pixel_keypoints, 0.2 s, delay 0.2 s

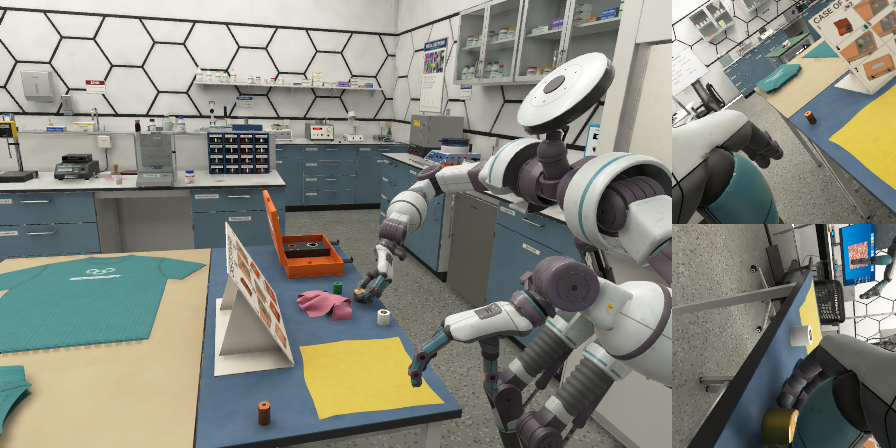R 88 231 1437, -70 71 3, 23 26 -94, 43, tips 22 26 153, 30 89 154, 6 89 154. L 212 276 774, -21 94 27, 98 19 9, 119, tips 22 14 152, 30 -130 154, 6 -130 154. Base. Camera 1445, 3 -96 -28

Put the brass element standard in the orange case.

R545556491523593504527607494t500494500i500507500m500508500 L636640500
